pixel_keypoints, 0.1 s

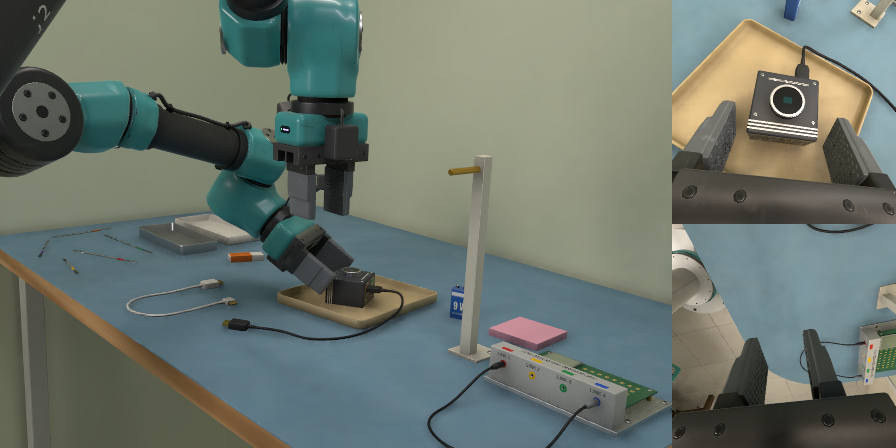R -18 -22 877, -3 98 22, 81 -10 58, 36. L -6 72 1171, 76 63 -12, -32 20 -93, 82. Camera 1173, 4 -97 -22

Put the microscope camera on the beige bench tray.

L426463499473550499496526499
